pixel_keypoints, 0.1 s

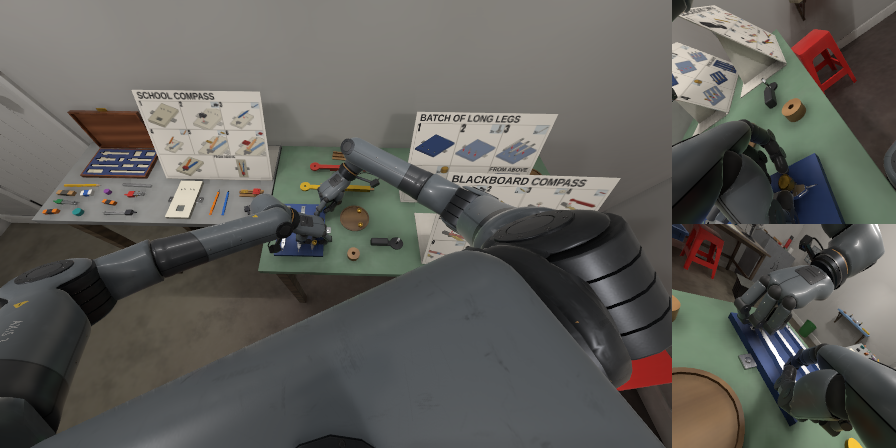R -22 -58 801, -13 54 83, -85 37 -37, 0, tips 35 77 94, 30 110 120, 6 40 65, -13 37 60. L -69 58 734, -2 47 88, -99 14 -10, 9, tips 17 -29 108, 25 -64 109, 6 -44 75, -13 -40 67. Base. Head -24 61. Camera 696, 0 -48 -88

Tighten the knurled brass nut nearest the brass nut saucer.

R497441503497473505489477501t500500500i501496502m500500500r500500500 L477499499477525502482527495t500500500i500500500m500500500r500500500 B500500500
